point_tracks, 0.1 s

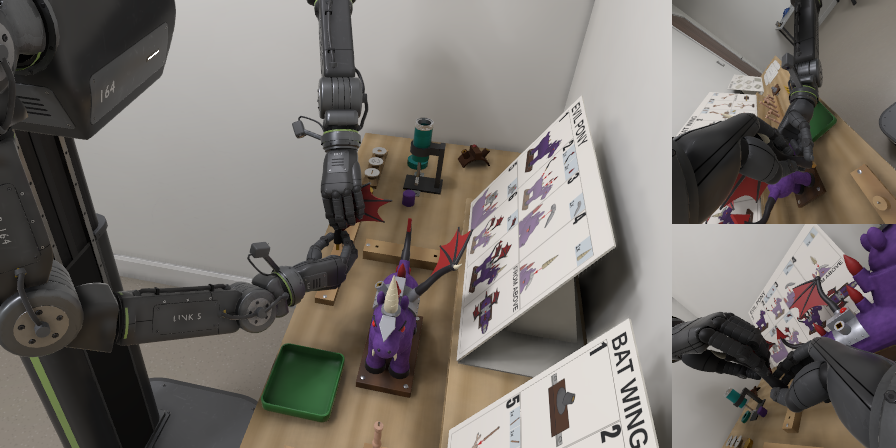R 2 25 993, 23 -60 77, 97 15 -17, 9, tips 12 28 104, 20 49 105, 5 50 106, -9 36 47, -18 35 42. L 6 -7 980, 15 83 53, 14 -55 82, 3, tips 13 -32 104, 18 -49 105, 4 -46 105, -10 -44 102, -23 -44 91. Base. Camera 796, 2 -79 -62
0: (318.8, 285.6, 0.900)
1: (328.0, 236.3, 0.995)
2: (344.6, 239.0, 0.990)
3: (0.012, 0.028, 0.104)
4: (0.020, 0.049, 0.105)
5: (0.005, 0.050, 0.106)
6: (-0.009, 0.036, 0.047)
7: (-0.018, 0.035, 0.042)
10: (327.3, 154.8, 0.916)
11: (339.3, 215.2, 0.990)
12: (337.3, 222.8, 0.971)
13: (0.013, -0.032, 0.104)
14: (0.018, -0.049, 0.105)
15: (0.004, -0.046, 0.105)
16: (-0.010, -0.044, 0.102)
17: (-0.023, -0.044, 0.091)
base: (0.000, 0.000, 0.000)

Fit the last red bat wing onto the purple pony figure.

0: (318.8, 285.4, 0.900)
1: (328.6, 236.2, 0.995)
2: (344.0, 238.7, 0.990)
4: (0.020, 0.050, 0.105)
10: (327.4, 155.0, 0.917)
11: (339.2, 215.9, 0.989)
12: (337.5, 222.4, 0.972)
13: (0.015, -0.051, 0.096)
14: (0.017, -0.038, 0.101)
15: (0.004, -0.041, 0.102)
16: (-0.010, -0.042, 0.101)
17: (-0.024, -0.044, 0.092)
